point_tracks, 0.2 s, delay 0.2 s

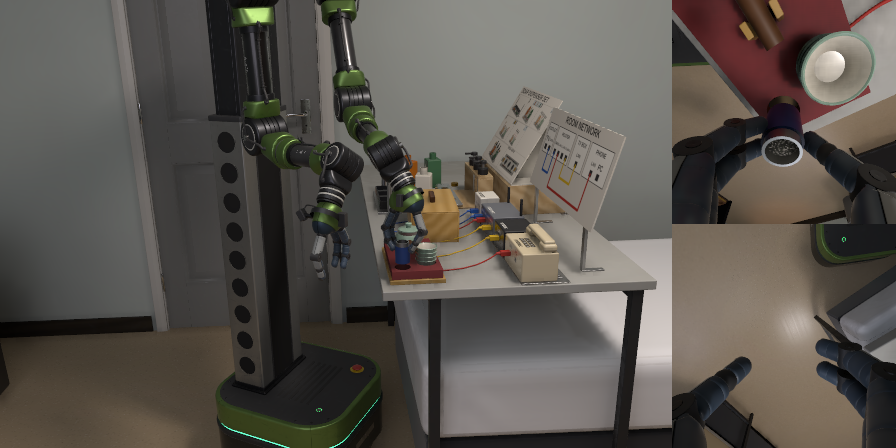R -12 97 1462, 4 95 31, 50 -29 82, 59, tips 0 -39 145, 12 37 146, -12 37 147. L 168 54 1631, -6 98 17, 81 15 -57, 30, tips 0 24 145, 12 -23 146, -12 -23 146. Base. Camera 654, -4 -95 -31
0: (327.1, 215.3, 1.424)
1: (320.6, 272.5, 1.430)
2: (338.4, 260.3, 1.494)
3: (0.000, -0.039, 0.145)
4: (0.012, 0.037, 0.146)
5: (-0.012, 0.037, 0.147)
10: (405.9, 197.2, 1.611)
11: (410.9, 246.3, 1.617)
12: (393.5, 243.0, 1.646)
13: (0.000, 0.024, 0.145)
14: (0.012, -0.023, 0.146)
15: (-0.012, -0.023, 0.146)
base: (0.000, 0.000, 0.000)

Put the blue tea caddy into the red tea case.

0: (327.2, 215.6, 1.424)
1: (320.6, 272.7, 1.429)
2: (338.5, 260.5, 1.494)
3: (0.000, -0.038, 0.145)
5: (-0.012, 0.038, 0.147)
10: (405.9, 201.0, 1.614)
11: (408.3, 249.5, 1.625)
12: (396.1, 247.2, 1.645)
13: (0.000, 0.014, 0.142)
14: (0.012, -0.014, 0.144)
15: (-0.012, -0.014, 0.144)
